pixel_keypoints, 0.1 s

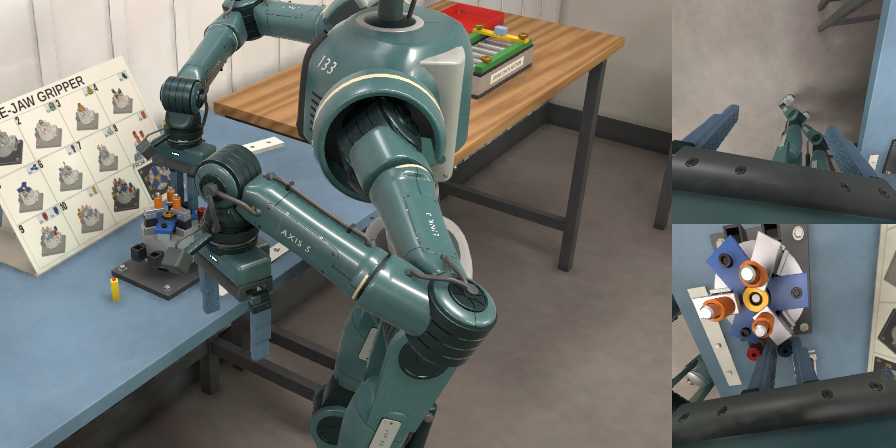R -275 -39 1792, -4 88 48, -87 -26 41, 21. L -127 127 1226, -1 87 49, -58 -41 71, 110. Base. Camera 945, 3 -87 -48

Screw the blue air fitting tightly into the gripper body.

R349374506360466506344459505 L396525500375613500427687500
